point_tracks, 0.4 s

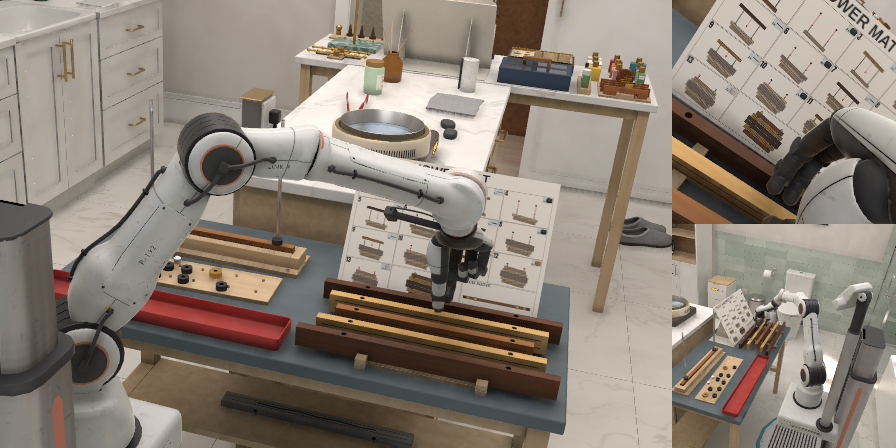R 200 139 1592, -7 91 41, 28 -37 88, 22, tips 21 45 176, 34 88 178, 9 88 178, -14 57 94, -30 56 85. Base. Camera 856, 7 -91 -41
0: (447.6, 238.8, 1.543)
1: (437.8, 300.6, 1.573)
2: (441.5, 290.7, 1.611)
3: (0.021, 0.045, 0.176)
4: (0.034, 0.088, 0.178)
5: (0.009, 0.088, 0.178)
6: (-0.014, 0.057, 0.094)
7: (-0.030, 0.056, 0.085)
base: (0.000, 0.000, 0.000)

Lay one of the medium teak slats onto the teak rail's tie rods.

0: (444.7, 247.7, 1.565)
1: (435.3, 308.5, 1.595)
2: (438.8, 298.3, 1.633)
3: (0.022, 0.044, 0.176)
5: (0.009, 0.089, 0.178)
